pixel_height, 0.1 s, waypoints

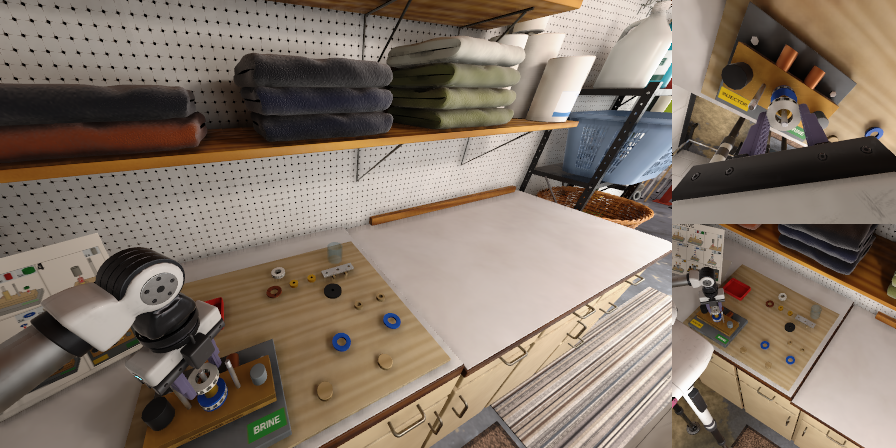R -229 417 198, 1 100 0, 37 0 93, 42. Base. Camera 556, 0 51 86, 100 0 0

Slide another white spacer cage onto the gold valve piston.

R206383109500500500489 B500500500
